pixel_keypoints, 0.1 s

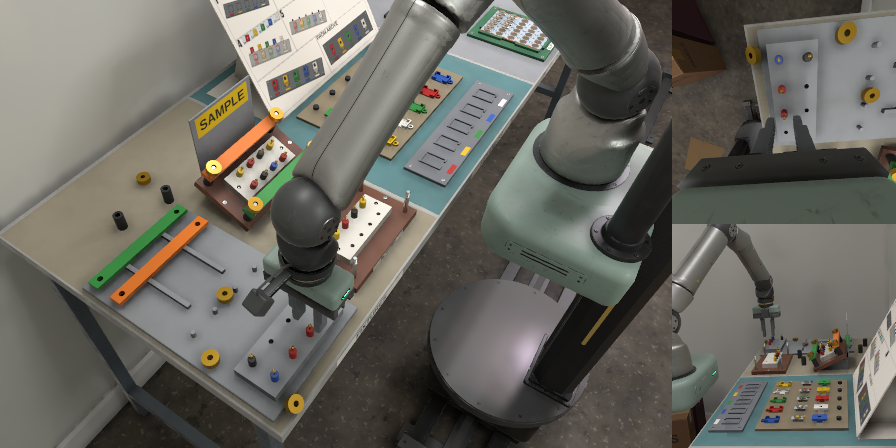R -37 130 779, -2 64 77, -83 -43 34, 26. Base. Camera 755, 2 -64 -77

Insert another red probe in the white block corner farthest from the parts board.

R471576523486659520461635520 B500500500
